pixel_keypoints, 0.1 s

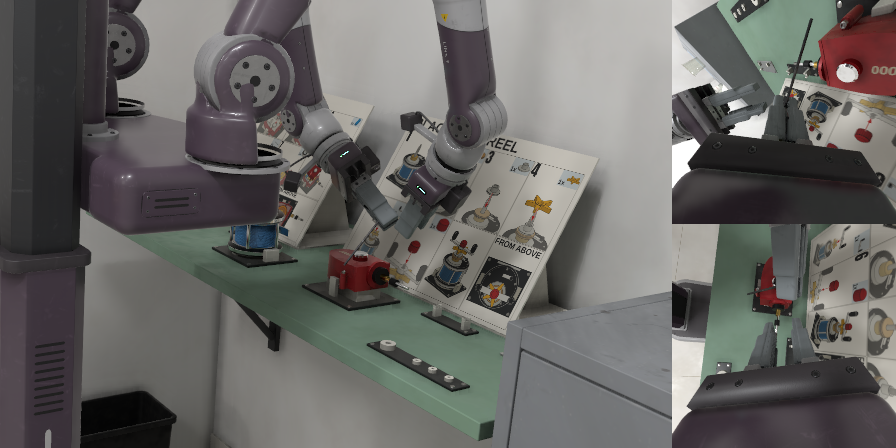R 113 -2 1548, -33 61 72, 64 -42 65, 24. L 78 -9 1603, 57 75 -34, 7 37 93, 6. Base. Camera 511, 8 -97 -24

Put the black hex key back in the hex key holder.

R601422491563511492573483493 L505406500549494498549486502 B500500500
